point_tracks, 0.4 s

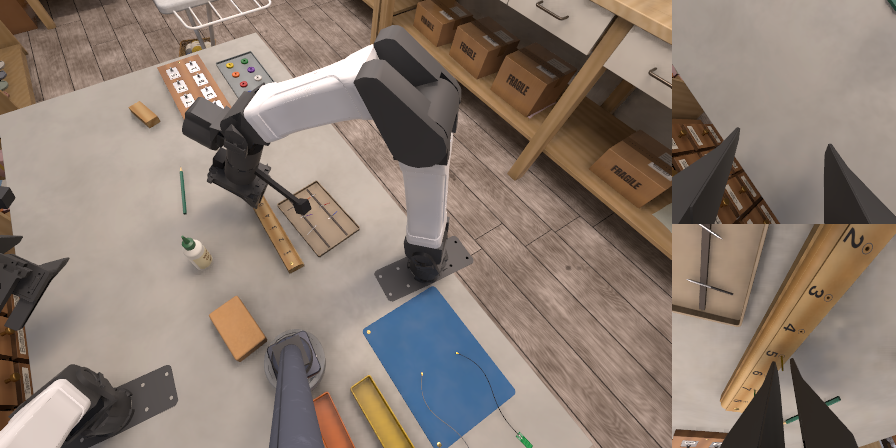R -168 -45 703, -33 35 87, -35 82 -46, 12. L -489 44 550, -17 -3 99, 86 48 16, 75. Camera 628, 0 -50 -87
0: (263.7, 174.2, 0.598)
1: (258.9, 195.6, 0.711)
2: (251.9, 207.7, 0.696)
10: (-26.8, 260.0, 0.432)
11: (67.3, 263.0, 0.558)
12: (9.1, 236.4, 0.543)

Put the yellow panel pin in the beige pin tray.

0: (263.2, 175.3, 0.604)
1: (259.0, 196.6, 0.716)
2: (252.0, 208.6, 0.701)
10: (-26.7, 260.0, 0.432)
11: (67.4, 263.1, 0.558)
12: (9.2, 236.4, 0.543)
